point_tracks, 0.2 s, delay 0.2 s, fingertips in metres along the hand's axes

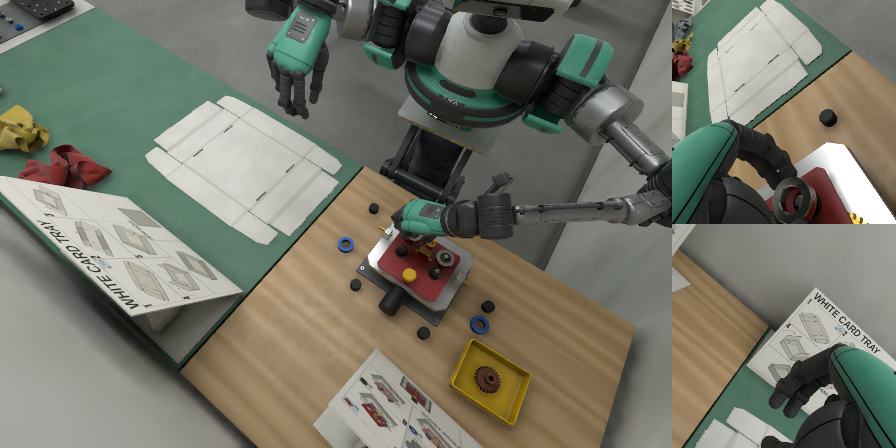R -49 -206 580, -3 49 87, -54 73 -42, 23, tips 15 28 124, 24 66 126, 6 66 125, -10 40 66, -21 39 60. L 170 18 738, -2 49 87, 80 53 -28, 33, tips 15 -22 124, 24 -71 125, 6 -70 125, -10 -42 56, -22 -42 51. Base. Camera 766, 3 -49 -87
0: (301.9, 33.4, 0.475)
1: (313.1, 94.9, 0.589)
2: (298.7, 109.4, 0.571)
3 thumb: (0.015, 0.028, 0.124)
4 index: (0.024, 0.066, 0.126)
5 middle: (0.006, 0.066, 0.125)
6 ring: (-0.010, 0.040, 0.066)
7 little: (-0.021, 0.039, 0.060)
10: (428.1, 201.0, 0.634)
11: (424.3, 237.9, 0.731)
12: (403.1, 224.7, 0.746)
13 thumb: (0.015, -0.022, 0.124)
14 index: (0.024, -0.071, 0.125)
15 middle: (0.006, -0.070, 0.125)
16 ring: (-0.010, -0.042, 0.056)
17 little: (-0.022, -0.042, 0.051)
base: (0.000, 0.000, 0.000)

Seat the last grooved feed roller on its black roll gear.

0: (301.9, 33.4, 0.475)
1: (313.2, 94.8, 0.589)
2: (298.7, 109.3, 0.571)
7 little: (-0.021, 0.038, 0.059)
10: (425.9, 203.1, 0.643)
11: (419.4, 237.5, 0.742)
12: (404.4, 228.1, 0.753)
13 thumb: (0.016, -0.034, 0.122)
14 index: (0.023, -0.065, 0.124)
15 middle: (0.006, -0.064, 0.123)
